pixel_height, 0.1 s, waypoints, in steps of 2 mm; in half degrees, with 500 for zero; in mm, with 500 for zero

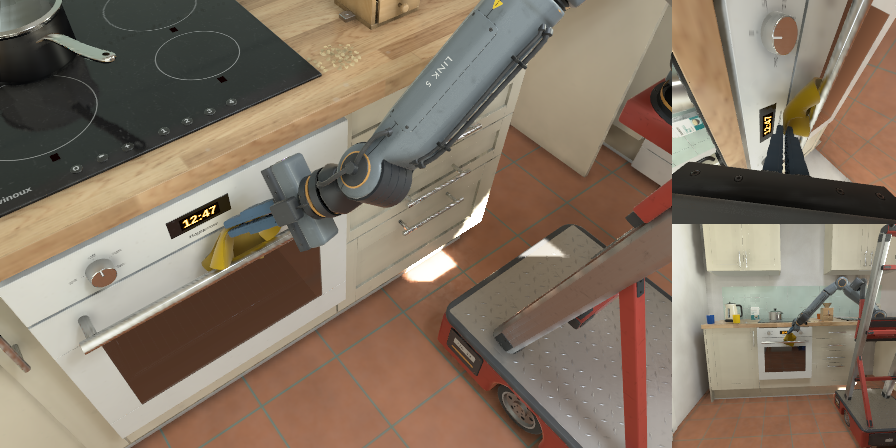R -162 698 570, -76 61 20, 42 71 -57, 4. Camera 1515, -1 77 63, 100 1 0

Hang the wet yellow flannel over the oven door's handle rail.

R251245396499500499496
